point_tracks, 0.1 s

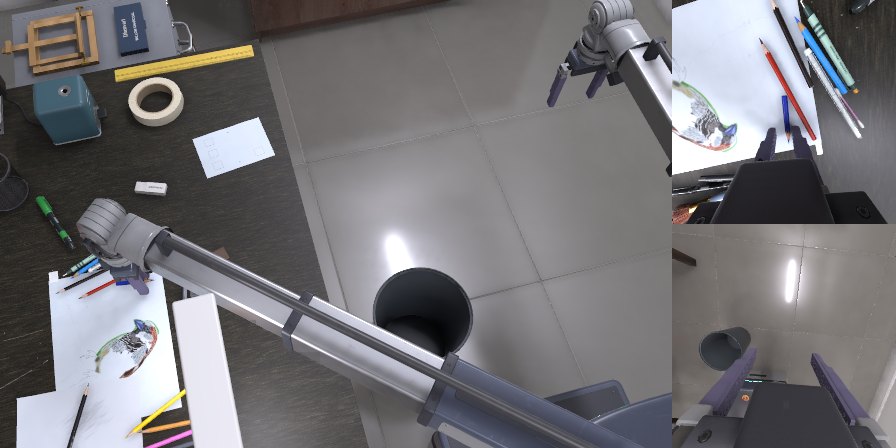R 507 -275 1449, 1 46 89, 97 -23 11, 80. L -361 108 1257, 1 46 89, -11 -88 46, 22. Camera 1928, -1 -46 -89
0: (588.6, 57.7, 1.342)
1: (548.7, 100.2, 1.443)
2: (591.9, 90.7, 1.454)
10: (123.8, 253.8, 1.151)
11: (142.5, 270.4, 1.267)
12: (141.9, 291.1, 1.248)

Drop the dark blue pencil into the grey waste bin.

0: (588.7, 57.7, 1.342)
1: (548.8, 100.3, 1.443)
2: (591.9, 90.8, 1.454)
10: (117.9, 254.4, 1.150)
11: (137.0, 272.6, 1.265)
12: (136.4, 289.9, 1.249)
